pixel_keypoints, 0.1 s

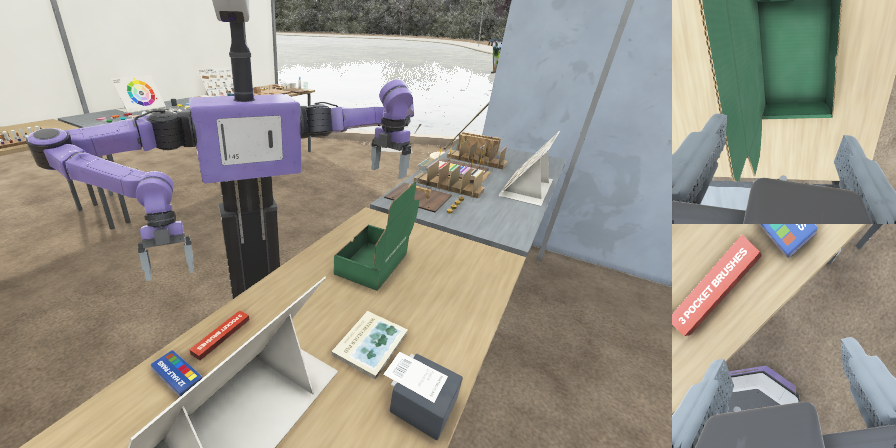R -427 121 942, 10 98 17, -93 15 -33, 90. L 159 -165 1107, -3 88 47, -73 -34 59, 90. Base. Camera 1514, 3 -88 -48

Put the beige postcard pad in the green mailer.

R325502497356564497310577497 L555359495537412496566427496 B492500506
